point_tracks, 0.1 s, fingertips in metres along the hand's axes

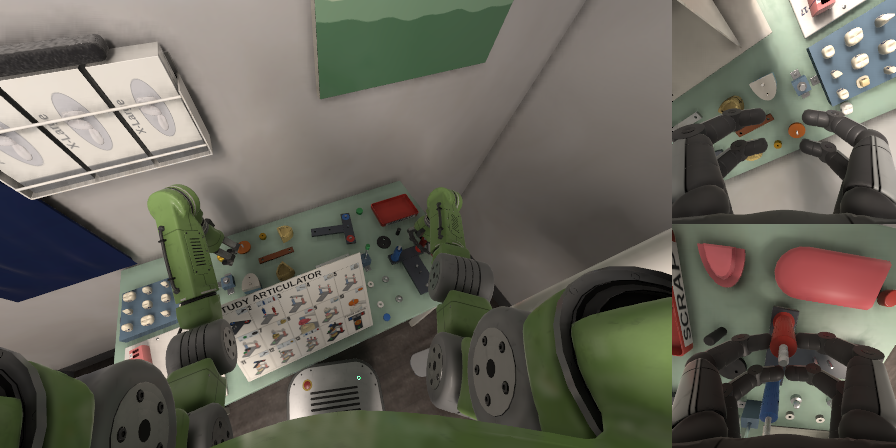R 318 76 928, 0 56 83, 54 70 -47, 19, tips 19 -17 130, 18 18 130, -18 8 126, -18 -8 126. L -349 100 739, 0 56 83, -99 -12 8, 35, tips 18 25 131, 18 -26 130, -18 -26 130, -18 26 131. Base. Head -7 56. Camera 1682, 0 -56 -83
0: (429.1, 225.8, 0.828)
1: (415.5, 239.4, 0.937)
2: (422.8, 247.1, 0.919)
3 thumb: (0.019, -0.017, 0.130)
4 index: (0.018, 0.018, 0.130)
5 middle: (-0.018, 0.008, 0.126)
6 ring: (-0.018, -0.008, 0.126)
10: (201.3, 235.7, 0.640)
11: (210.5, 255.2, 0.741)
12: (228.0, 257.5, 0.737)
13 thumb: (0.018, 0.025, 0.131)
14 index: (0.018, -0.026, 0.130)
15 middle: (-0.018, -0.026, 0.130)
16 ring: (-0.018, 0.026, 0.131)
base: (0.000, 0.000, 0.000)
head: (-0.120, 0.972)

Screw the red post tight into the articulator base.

0: (428.5, 226.0, 0.829)
1: (416.6, 240.8, 0.935)
2: (420.6, 246.0, 0.922)
3 thumb: (0.018, -0.009, 0.126)
4 index: (0.018, 0.006, 0.125)
5 middle: (-0.018, 0.008, 0.125)
6 ring: (-0.018, -0.008, 0.125)
10: (201.1, 235.8, 0.639)
11: (210.4, 255.3, 0.741)
12: (227.9, 257.6, 0.737)
15 middle: (-0.018, -0.025, 0.130)
